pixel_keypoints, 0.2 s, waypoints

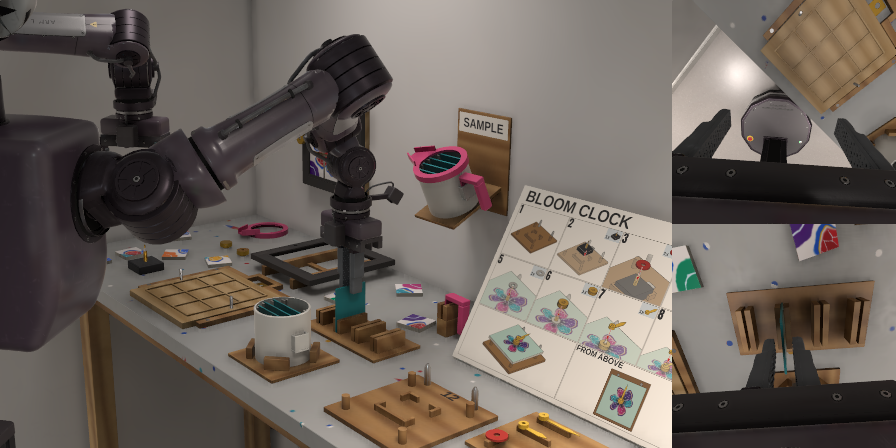R 25 101 1662, 0 96 28, 60 22 -77, 17. L -349 -68 1733, 0 96 28, 98 6 -21, 110. Base. Camera 652, 0 -96 -28

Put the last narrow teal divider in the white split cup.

R514492501510591497517596505 L299341500 B500500500
